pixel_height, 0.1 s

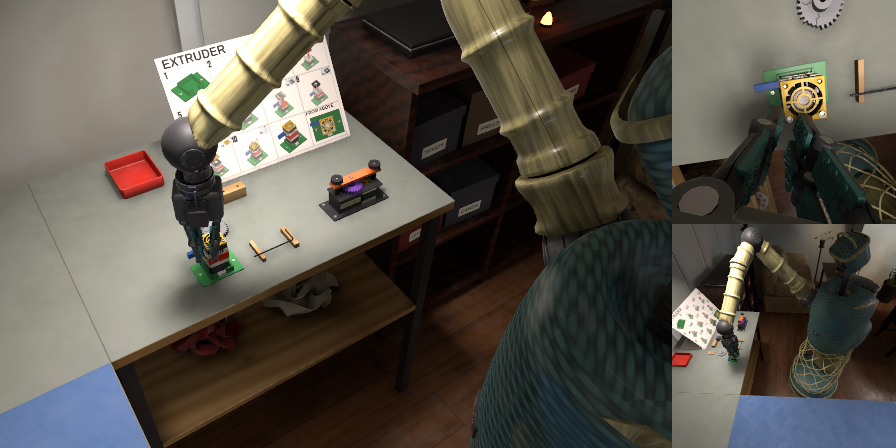R -219 792 777, -1 100 1, 99 1 13, 14. Base. Camera 895, 2 68 73, 100 -2 0

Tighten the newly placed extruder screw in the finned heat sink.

R209245101500443499499 B500500500
